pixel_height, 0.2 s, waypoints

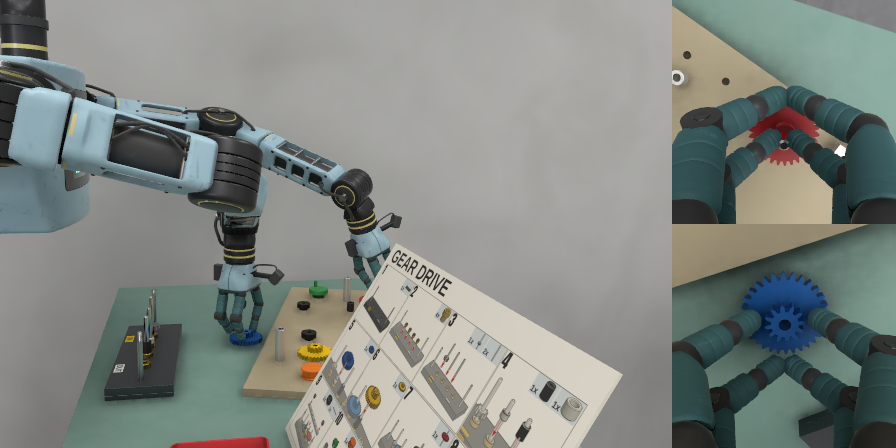R -175 399 1051, 0 100 0, -33 0 -94, 31, tips 18 -23 131, 19 24 131, -19 7 127, -19 -6 127. L 106 331 1159, 32 93 19, 51 0 -86, 0, tips 19 7 129, 19 -5 128, -19 -9 130, -19 10 130. Base. Camera 424, 1 17 98, 100 -3 0

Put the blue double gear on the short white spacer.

R235313056500496500485t500510497i500483495m500496498r500503499 L380283093500500500501t500503501i500497501m500504499r500497499 B500500500
